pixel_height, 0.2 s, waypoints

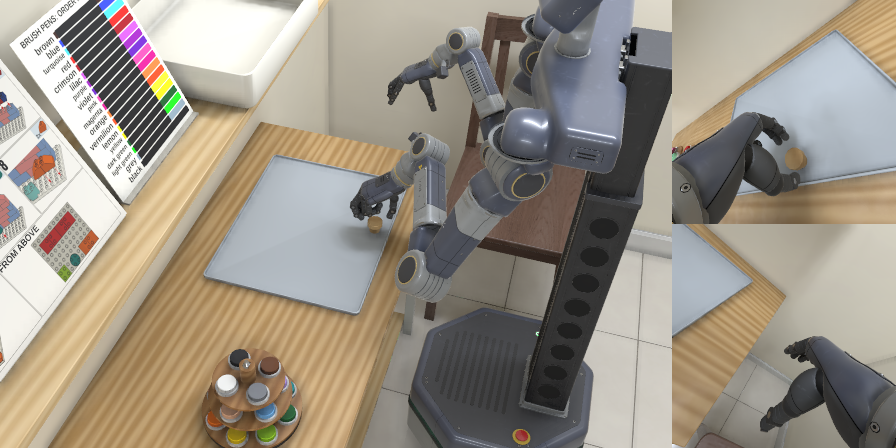R 211 1239 1747, 0 100 0, -95 0 31, 96, tips 15 -12 123, 21 106 124, 4 106 125, -13 107 122, -28 104 102. L 99 1297 1372, 0 100 -1, 100 0 -5, 52, tips 15 -13 124, 23 -80 125, 7 -80 126, -10 -40 66, -21 -39 59. Base. Camera 1357, 0 70 72, 100 0 0

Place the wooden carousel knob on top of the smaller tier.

R411103118500500500500 L375214055500500500500t500500500i500500500m500500500r500500499l501500500 B500500500
